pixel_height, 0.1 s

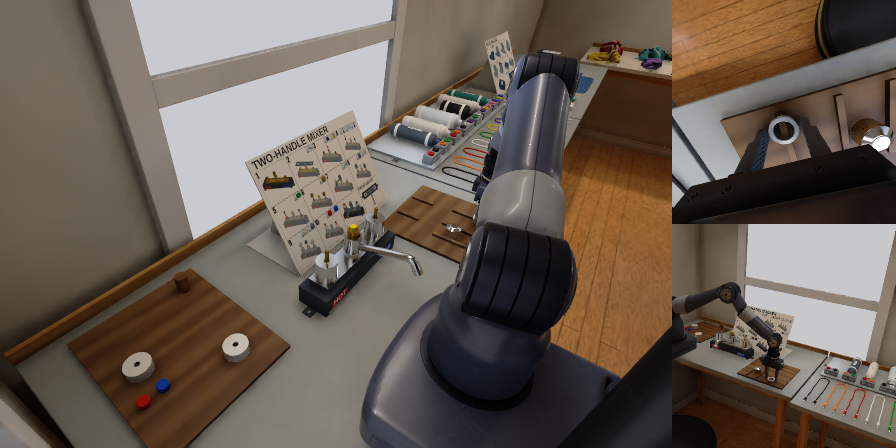R 447 625 870, 0 100 0, -59 0 -81, 48. Base. Camera 655, 2 61 79, 100 -3 0

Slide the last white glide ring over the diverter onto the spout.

R480215031500500500482 B500500500
